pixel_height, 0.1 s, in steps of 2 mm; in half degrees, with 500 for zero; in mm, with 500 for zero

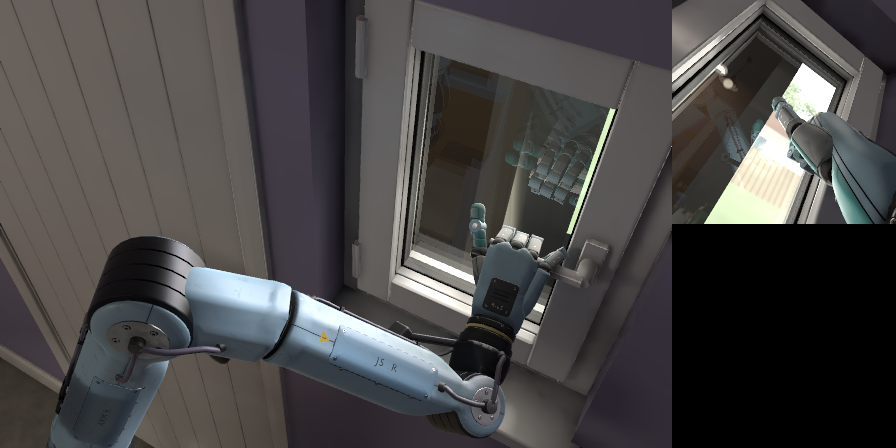R 233 688 617, 41 31 86, 15 -95 27, 0, tips 65 95 79, 23 46 65, 5 47 60, -12 46 62, -30 50 75. Camera 2205, 0 73 69, 100 1 0

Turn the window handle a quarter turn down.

R513242757500501499500t498501500i500500497m500501497r500501498l500499499
